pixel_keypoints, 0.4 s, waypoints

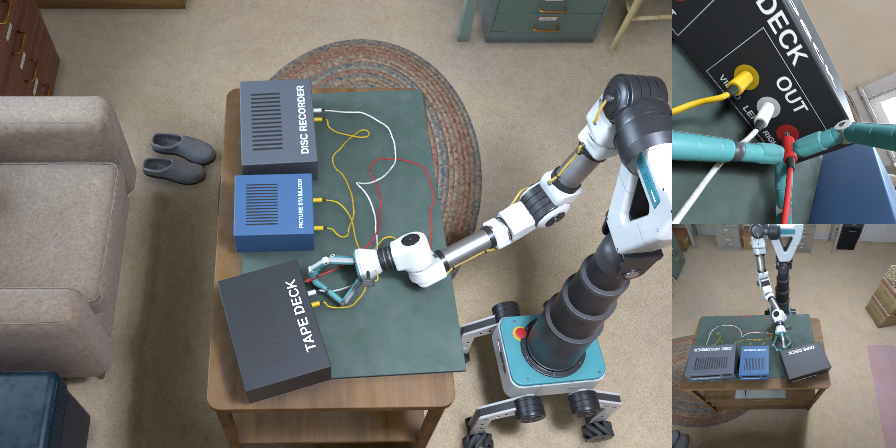R -82 146 1927, -95 27 16, -28 -96 1, 6, tips 0 -6 165, 13 8 166, -6 3 166. Base. Camera 1785, 2 -50 -86

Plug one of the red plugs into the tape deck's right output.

R510569501467593502464582502t500503499i494496497m506497497 B500500500
